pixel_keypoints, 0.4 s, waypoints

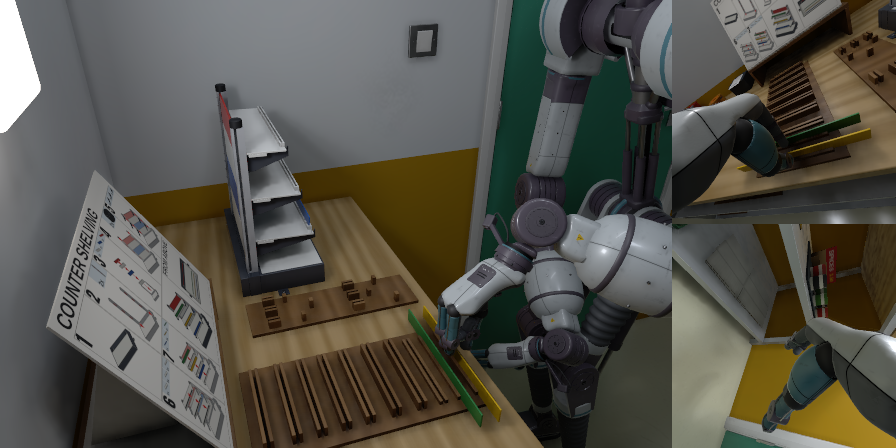R 460 397 1479, 1 31 95, -100 -1 2, 119, tips 21 -14 152, 30 130 154, 6 130 154. L 219 214 911, -3 90 43, 86 -19 47, 3, tips 21 -41 153, 24 -76 155, 9 -54 93. Base. Camera 1534, -3 -88 -48

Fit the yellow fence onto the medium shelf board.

R669698500t500500500i500500500m500500500 L630604510624686507616690510t500500500i500499501m500500499 B500500500
